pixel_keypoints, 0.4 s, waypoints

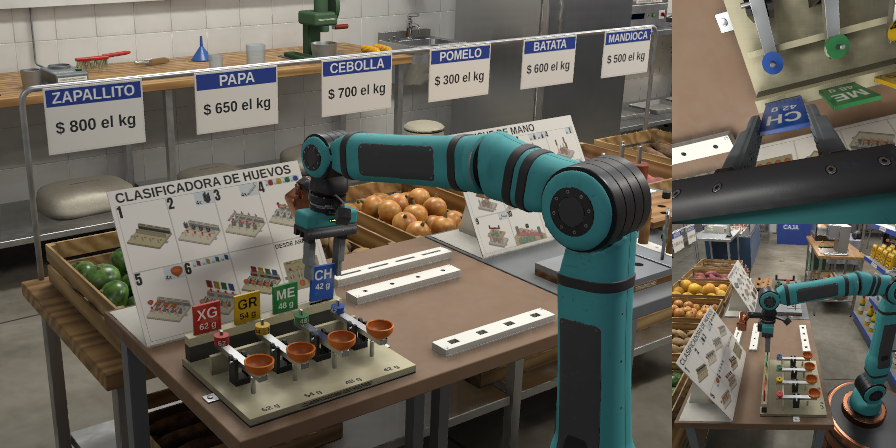R -25 88 1738, -6 95 29, -83 11 -55, 51. Camera 767, 0 -95 -32

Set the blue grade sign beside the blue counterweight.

R490479501500566499472573502
